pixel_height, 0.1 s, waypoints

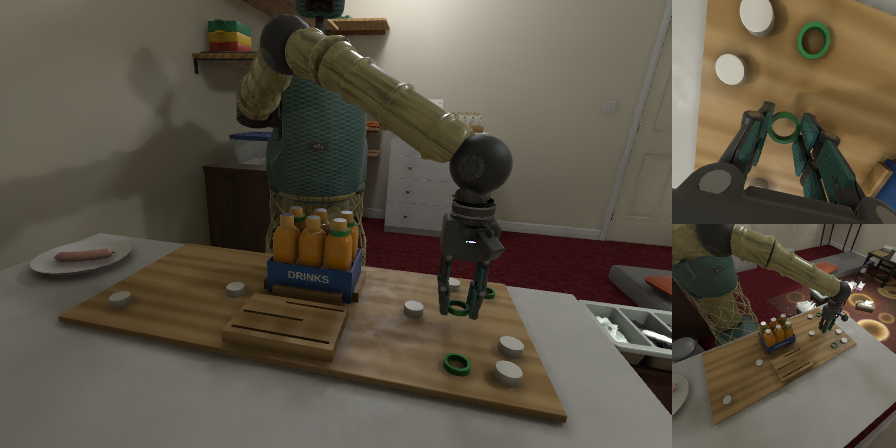R 218 305 517, 0 100 0, -97 0 23, 34. Camera 373, 1 32 95, 100 -3 0

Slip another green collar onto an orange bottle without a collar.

R429252144501500500490
